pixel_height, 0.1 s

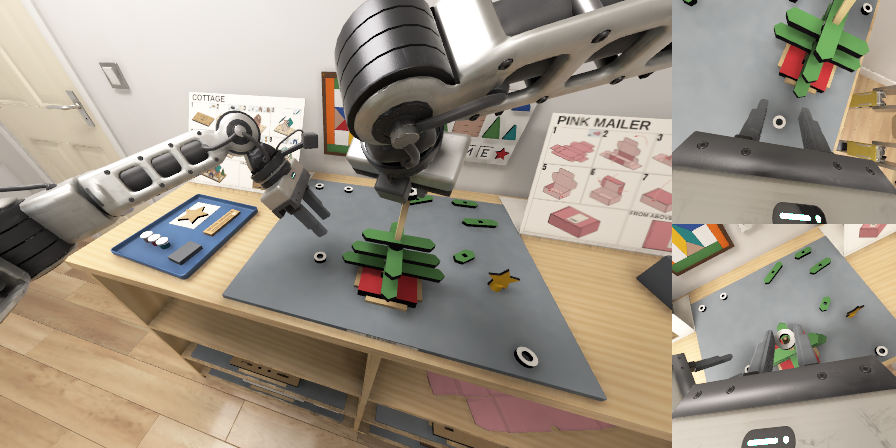R 108 165 290, 36 70 61, 86 0 -51, 27. L -29 281 352, 60 80 -5, -8 0 -100, 44. Base. Head 1 39. Camera 400, 0 63 77, 100 0 0

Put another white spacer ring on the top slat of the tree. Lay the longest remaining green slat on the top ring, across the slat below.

R408186233500500500473 B500500500 E500500
